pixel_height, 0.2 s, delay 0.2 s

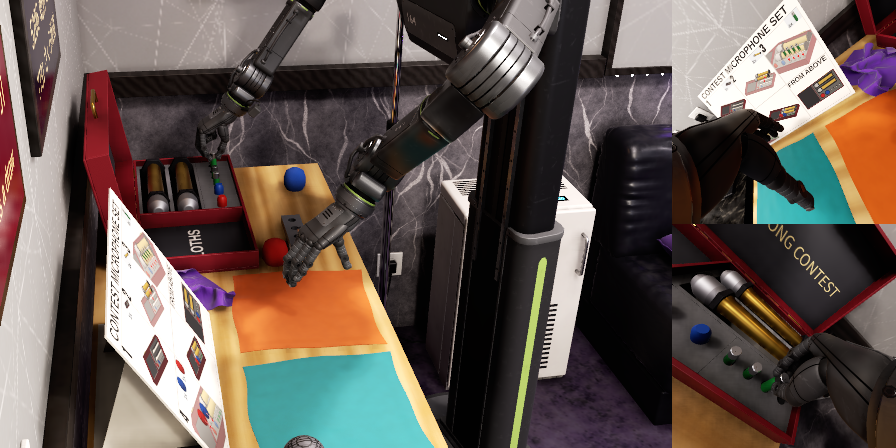R -257 843 1898, 0 100 0, -98 0 -20, 6, tips 12 29 104, 19 47 105, 4 48 105, -8 36 47, -18 35 43. L -6 734 1221, 0 100 0, 92 0 39, 81, tips 13 10 103, 18 -89 104, 3 -90 105, -11 -90 102, -24 -88 86. Base. Camera 911, 1 47 88, 100 -3 0

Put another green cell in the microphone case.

R212158059500500500494t502515494i498492497m500492496r500500500l500500500 L317268177500500500500
